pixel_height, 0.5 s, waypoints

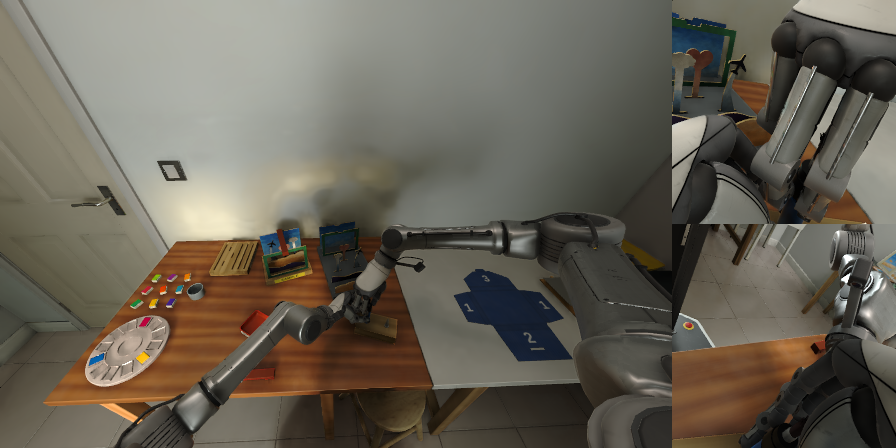R 101 608 409, 1 100 0, -80 1 -61, 24, tips 15 31 134, 26 71 135, 6 71 135, -11 46 63. L 95 654 406, 78 62 -5, -6 0 -100, 3, tips 16 -37 133, 17 -64 135, 7 -48 67, -11 -47 60. Base. Camera 726, 0 59 81, 100 0 0

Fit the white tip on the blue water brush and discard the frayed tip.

R368306118501605501502t500499500i500501500m501501500r500498508 L365314072500500500497t501462480i508541475m500500500r500500500 B500500500
